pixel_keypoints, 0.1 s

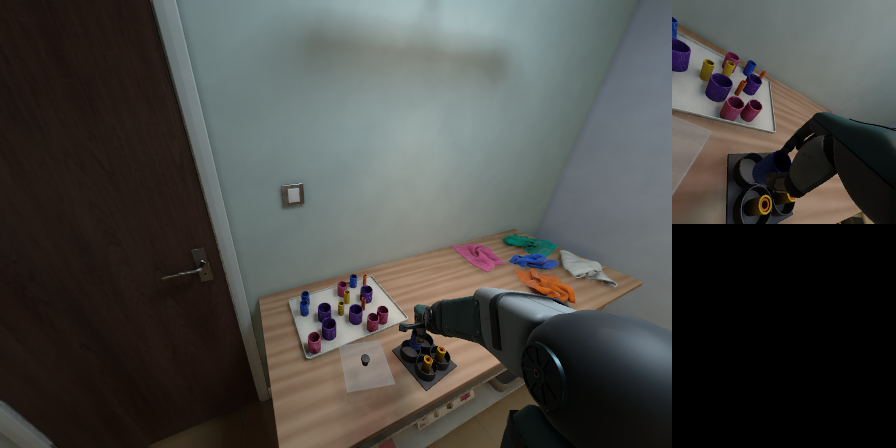R 251 337 688, 0 89 46, 20 -45 87, 17, tips 15 25 124, 15 68 125, 7 45 63. Base. Camera 1530, 0 -90 -44

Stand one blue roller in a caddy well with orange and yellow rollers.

R600630467593677479592667460t501510498i501491498m500500500 B500500500
